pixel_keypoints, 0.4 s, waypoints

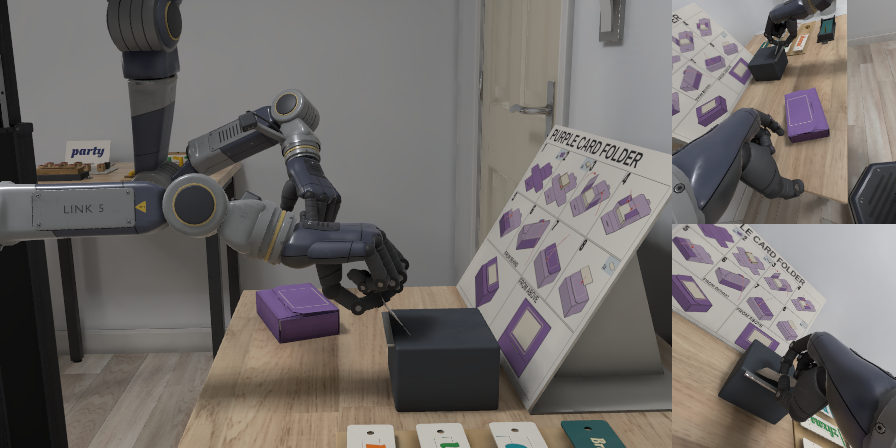R 58 92 784, 52 83 19, 85 -51 -11, 0, tips 17 39 106, 21 50 108, 6 44 71, -10 40 64, -21 39 57. L -66 28 1118, -24 97 4, -57 -17 81, 48, tips 15 -4 124, 16 -90 126, 6 -44 74, -10 -40 66, -21 -39 60. Base. Camera 363, -2 -97 -22

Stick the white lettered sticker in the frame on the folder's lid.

R500462494548604494563591494t501506497i500495497m500500495r500500495l501500497 L475415500448519498468531502t500500500i500500500m500500500r500500500l500500500 B500500500
